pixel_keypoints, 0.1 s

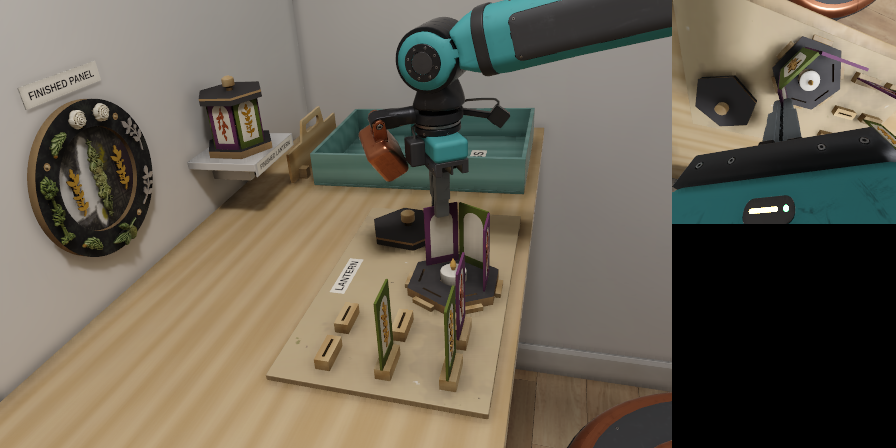R 155 -25 853, 12 88 46, 18 44 -88, 2. Camera 512, -11 -88 -46

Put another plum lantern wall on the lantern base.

R600357499600469497604476501
